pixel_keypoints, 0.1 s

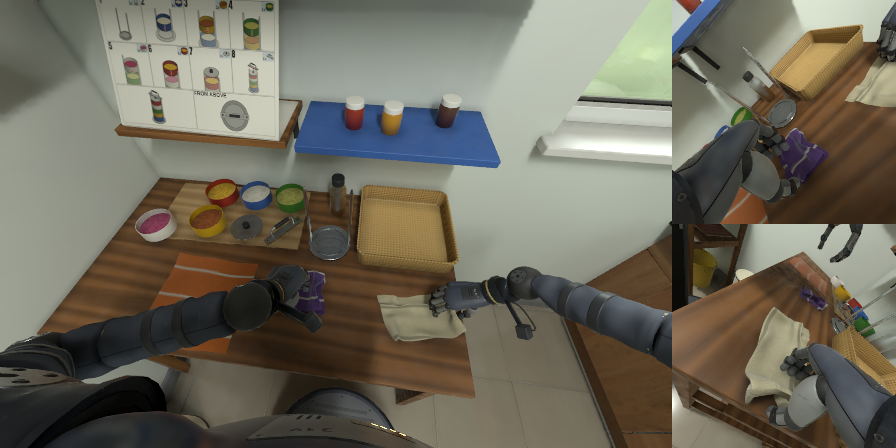R 317 252 736, 0 62 79, -99 -10 8, 56, tips 15 12 124, 21 82 125, 4 82 125, -13 82 122, -28 84 109. L -89 175 624, 0 61 79, -33 74 -58, 42, tips 15 -18 125, 21 -75 126, 4 -76 126, -13 -76 122, -27 -78 110. Base. Head 8 52. Camera 752, 0 -62 -79

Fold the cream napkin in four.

R628607499627635499596629500t500499500i500500500m500500500r500500500l500500500 L455573499457624502466593496t500500500i500500499m500500500r500500500l500500500 B500500500 E501500
